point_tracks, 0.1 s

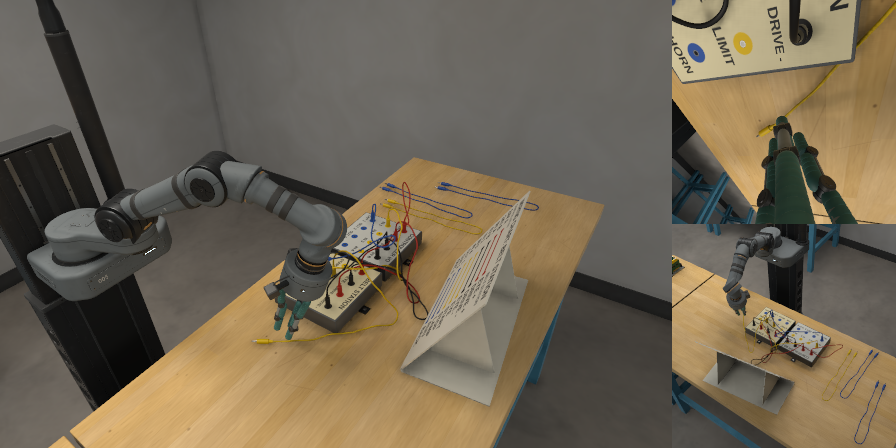R -113 236 1048, -30 78 55, 95 29 11, 24. Base. Camera 832, -5 -83 -56
0: (299.0, 289.5, 0.982)
1: (276.2, 323.6, 1.046)
2: (294.8, 328.6, 1.051)
base: (0.000, 0.000, 0.000)

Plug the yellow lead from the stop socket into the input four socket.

0: (299.0, 289.2, 0.982)
1: (276.4, 323.5, 1.046)
2: (295.1, 328.5, 1.051)
